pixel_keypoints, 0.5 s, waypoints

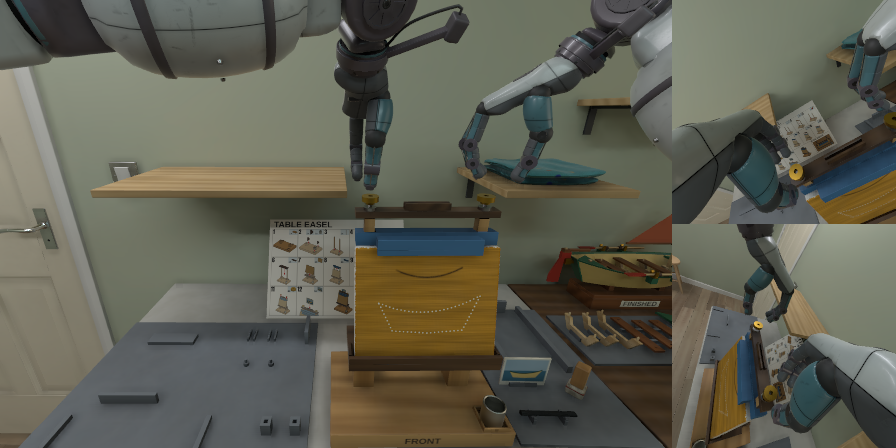R 273 -93 520, 0 94 35, -83 -20 53, 38, tips 21 29 153, 33 87 154, 9 87 154. L 51 -85 512, 1 94 35, 6 35 -93, 44, tips 21 -23 153, 33 -87 155, 9 -87 154. Base. Head 0 20. Camera 1389, 0 -94 -34

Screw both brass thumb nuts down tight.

R673301501679419500638413505t500500500i500500500m500500500 L532298488538421502522413478t500492499i500503499m500503499 B500500500 E499500
